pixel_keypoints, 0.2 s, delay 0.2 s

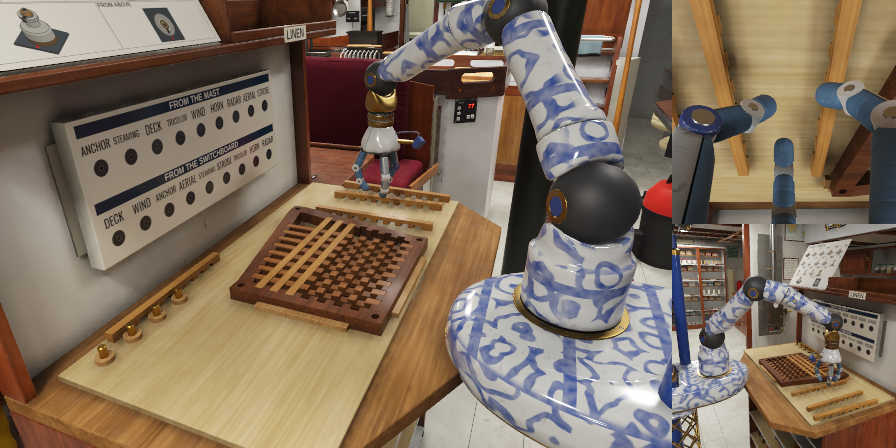R 105 -90 1128, 2 91 42, -79 27 -55, 41, tips 0 -16 146, 31 18 147, -30 17 147. Base. Camera 487, -2 -90 -43

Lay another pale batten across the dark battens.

R559358573563421578552432564t500500500i500500500m500500500 B500500500
